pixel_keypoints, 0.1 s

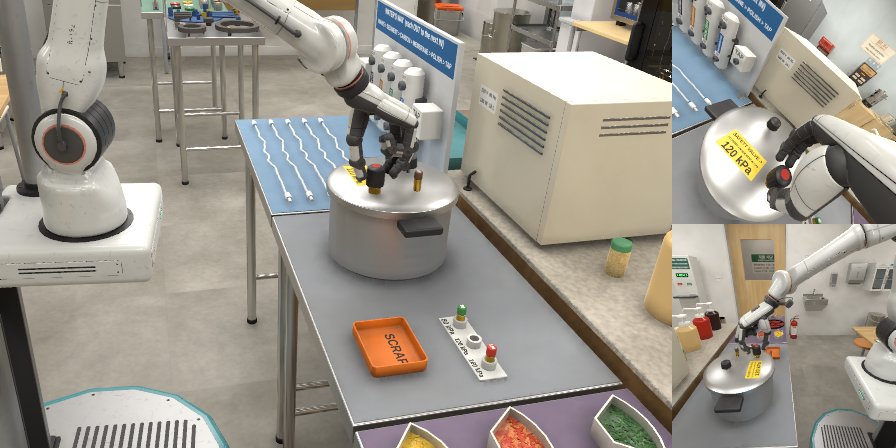R 81 -110 1326, -4 89 45, 88 -18 44, 46, tips 21 33 177, 34 100 178, 9 100 178, -14 57 94, -30 56 84. Base. Camera 735, 5 -89 -46

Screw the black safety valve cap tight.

R545329499527422497552412503t500500500r500500500l500500499 B500500500
